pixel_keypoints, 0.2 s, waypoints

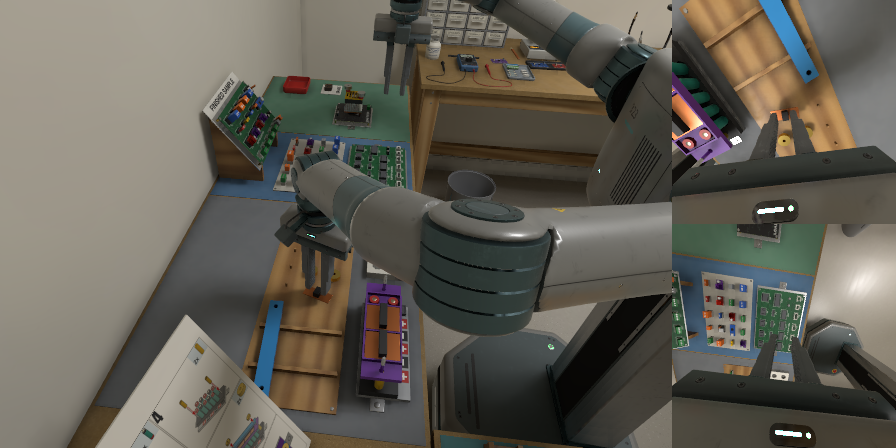R 147 -339 1038, -4 75 66, 99 10 -6, 28. L -36 118 815, -3 75 66, -90 -32 31, 23. Base. Camera 669, 3 -75 -67

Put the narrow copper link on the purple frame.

R564223500 L479527512471585511490597511 B500500500
